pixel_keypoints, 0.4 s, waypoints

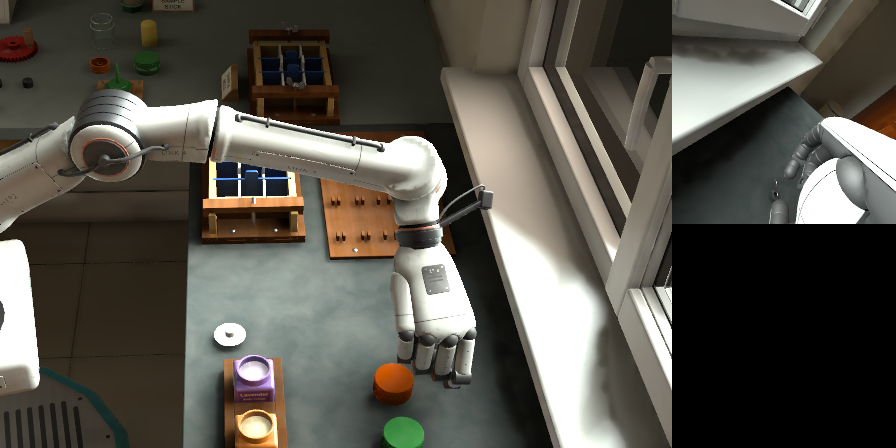R 148 206 1481, -5 76 65, 27 64 -72, 18, tips 24 39 154, 24 94 156, 9 62 105, -14 56 94, -31 55 84. Base. Camera 1131, 5 -76 -65

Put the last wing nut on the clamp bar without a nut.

R608643512595715510601740513t500500500i499499500m500500500r500500500l501500500 B500500500
